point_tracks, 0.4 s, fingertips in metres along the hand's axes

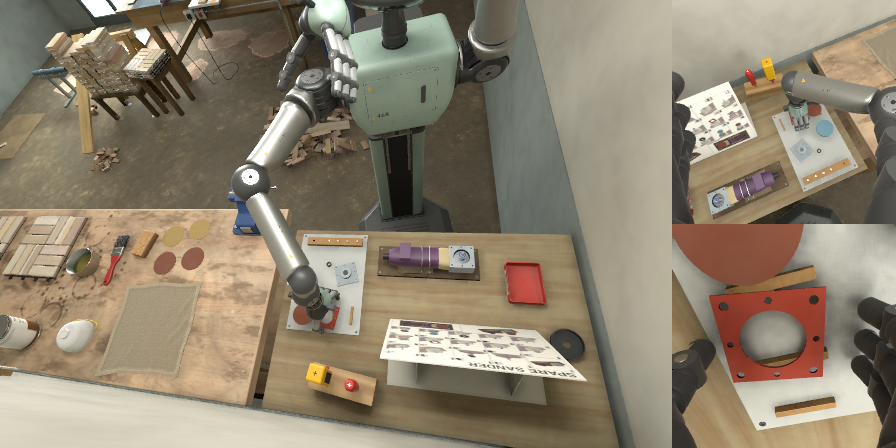R -34 292 1089, 21 46 86, 28 -87 40, 99, tips 0 -59 145, 23 57 146, 0 57 147, -23 58 147. L -43 -247 594, -21 95 23, -78 -31 54, 126, tips 0 76 145, 23 -74 147, 0 -74 147, -23 -74 147. Base. Camera 1087, -21 -48 -85
0: (315.5, 302.3, 0.986)
1: (319.5, 329.7, 1.065)
2: (329.9, 294.3, 1.113)
3 thumb: (0.000, -0.059, 0.145)
4 index: (0.023, 0.057, 0.146)
5 middle: (0.000, 0.057, 0.147)
6 ring: (-0.023, 0.058, 0.147)
10: (325.1, 12.4, 0.566)
11: (283.0, 82.4, 0.634)
12: (343.7, 89.3, 0.555)
13 thumb: (0.000, 0.076, 0.145)
14 index: (0.023, -0.074, 0.147)
15 middle: (0.000, -0.074, 0.147)
16 ring: (-0.023, -0.074, 0.147)
base: (0.000, 0.000, 0.000)

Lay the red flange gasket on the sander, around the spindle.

0: (316.1, 302.7, 0.991)
1: (320.0, 330.0, 1.071)
2: (330.4, 294.9, 1.119)
4 index: (0.023, 0.058, 0.147)
5 middle: (0.000, 0.057, 0.146)
6 ring: (-0.023, 0.057, 0.147)
10: (325.1, 12.5, 0.566)
11: (283.0, 82.4, 0.634)
12: (343.6, 89.3, 0.555)
